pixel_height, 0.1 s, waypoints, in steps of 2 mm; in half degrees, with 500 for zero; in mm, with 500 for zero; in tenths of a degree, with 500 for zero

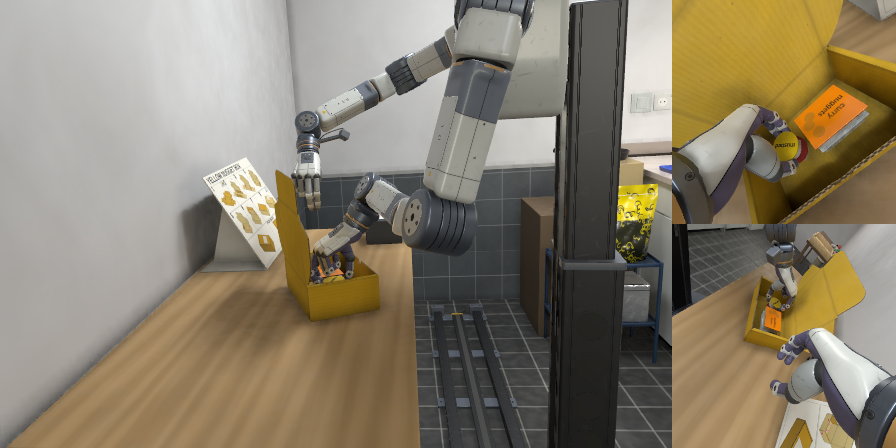R -77 299 1455, 0 100 0, -6 0 -100, 34, tips 15 23 124, 24 72 125, 6 71 125, -10 40 66, -21 39 59. L -35 421 1167, 0 100 0, 99 0 12, 38, tips 15 -19 124, 24 -72 125, 6 -72 125, -10 -42 56, -22 -42 51. Base. Camera 1275, -2 24 97, 100 7 0

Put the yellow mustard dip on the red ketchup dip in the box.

R315202488500501500501t500500500i500500500m500500500r500500500l500500500 L333285421500500500485t501489498i499506499m500505499r500500500l500500500 B500500500
